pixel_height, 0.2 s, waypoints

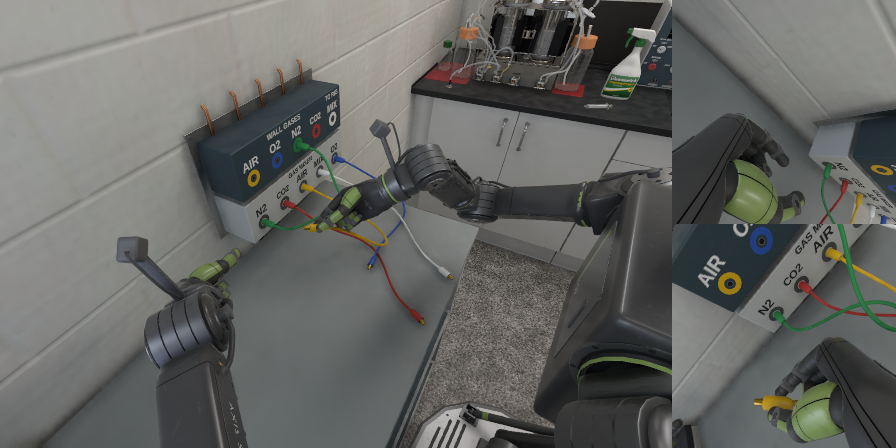R -47 437 493, -77 35 -53, -31 51 80, 3, tips 14 34 125, 15 59 127, 7 45 62, -10 43 56, -22 42 51. L -197 410 381, 28 26 92, 79 -60 -7, 17, tips 15 -24 124, 15 -69 125, 7 -43 74, -10 -40 66, -21 -39 59. Base. Camera 694, -3 66 75, 100 4 0

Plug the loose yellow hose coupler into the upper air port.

R308210272490516499497t502518494i503482494m500500500r500500500l500500500 L224260284t500500500i499500500m500500500r500500499l500500500 B500500500
